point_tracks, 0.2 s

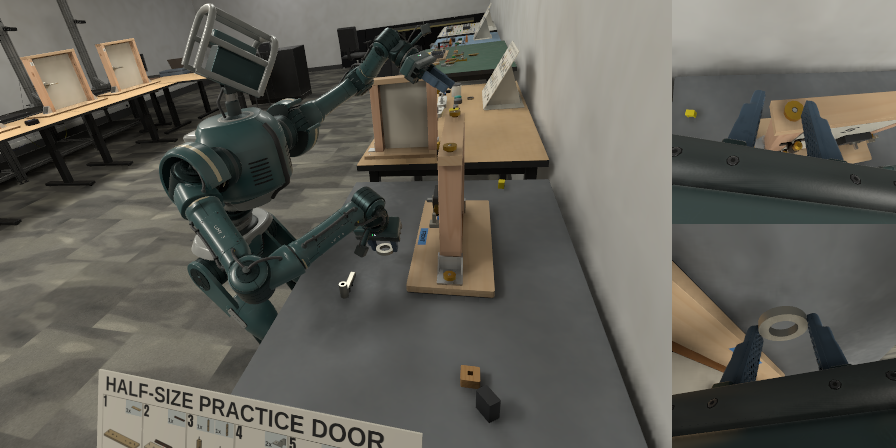R 130 60 1070, 28 51 82, -94 -4 34, 47. L 300 -377 1088, 75 64 -18, -56 46 -69, 39. Base. Camera 1378, -14 -87 -48
0: (374.7, 222.5, 0.972)
1: (396.0, 246.0, 1.058)
2: (371.5, 244.6, 1.081)
10: (410.6, 59.7, 1.110)
11: (441.1, 86.9, 1.068)
12: (449.1, 82.1, 1.109)
base: (0.000, 0.000, 0.000)

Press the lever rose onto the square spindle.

0: (374.8, 222.7, 0.972)
1: (394.1, 246.0, 1.060)
2: (373.3, 244.8, 1.079)
10: (410.6, 59.8, 1.110)
11: (441.2, 87.0, 1.068)
12: (449.2, 82.1, 1.108)
base: (0.007, 0.023, -0.053)
